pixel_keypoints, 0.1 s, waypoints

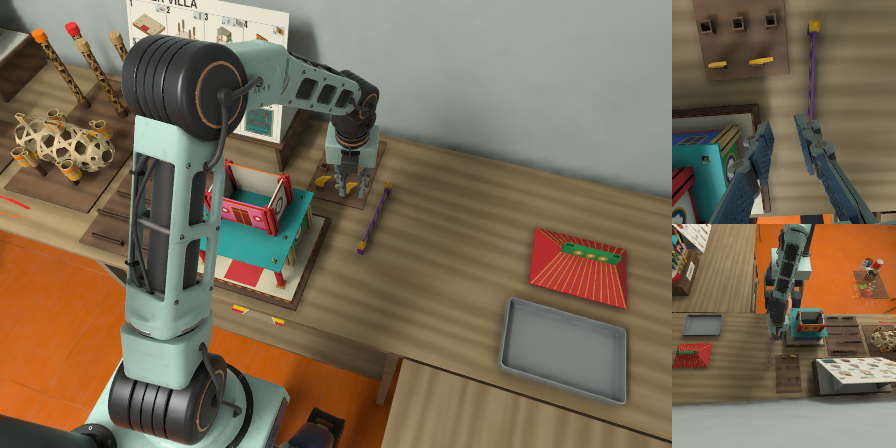R 36 -79 985, 3 46 89, 99 11 -9, 28. Base. Camera 1745, -3 -53 -85

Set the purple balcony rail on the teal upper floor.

R539423580529460575548468570 B500500500
